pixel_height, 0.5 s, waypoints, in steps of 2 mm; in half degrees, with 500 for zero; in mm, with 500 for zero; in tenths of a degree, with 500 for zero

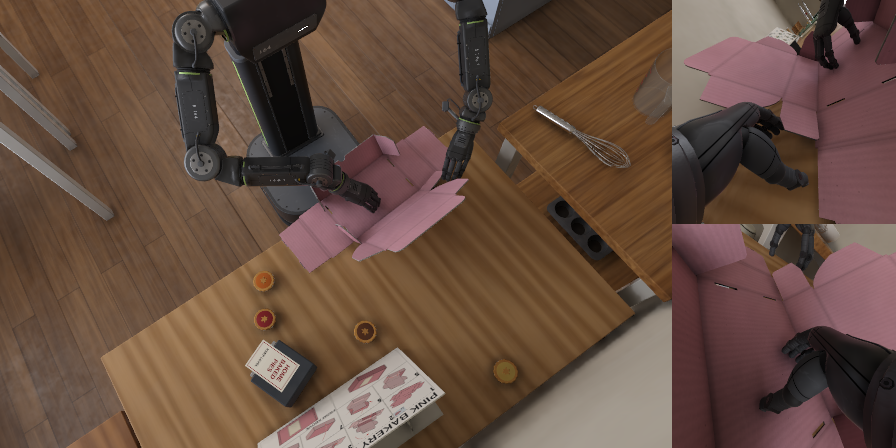R -44 1327 600, 1 100 -1, 98 -1 -18, 67, tips 13 0 105, 18 78 105, 3 81 105, -10 79 102, -23 80 90. L 208 1295 676, -10 96 -25, 38 27 88, 66, tips 13 0 104, 16 -79 105, 4 -78 105, -11 -79 102, -23 -79 90. Base. Camera 2122, -8 93 37, 100 9 0

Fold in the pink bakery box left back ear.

R360200392500500501498t505507500i500500500m500509501r500500500l499500500 L448167412500501501501t499499501i502500500m500500500r500500501l500499499 B500500499
